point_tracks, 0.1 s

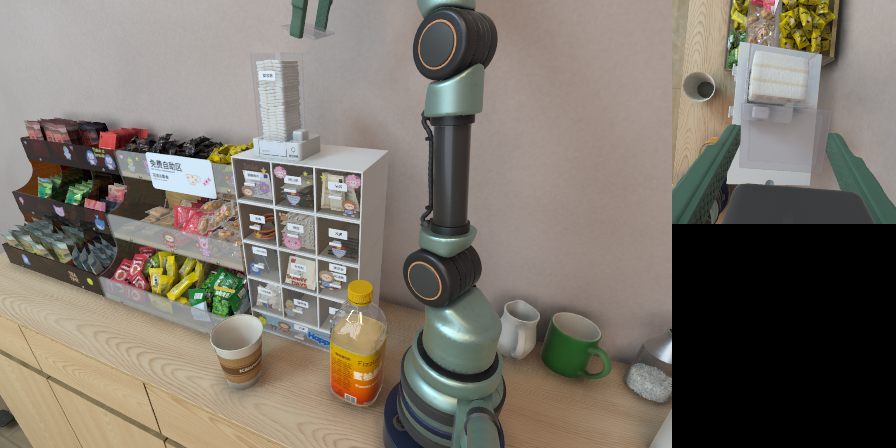R -38 -295 502, -22 73 65, 38 -55 75, 71. Camera 1389, 0 -90 -43
0: (325.9, -82.9, 0.424)
1: (294.8, 27.0, 0.468)
2: (321.7, 20.5, 0.536)

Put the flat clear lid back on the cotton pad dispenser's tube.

0: (309.1, -79.1, 0.433)
1: (278.1, 27.6, 0.478)
2: (306.4, 21.3, 0.544)
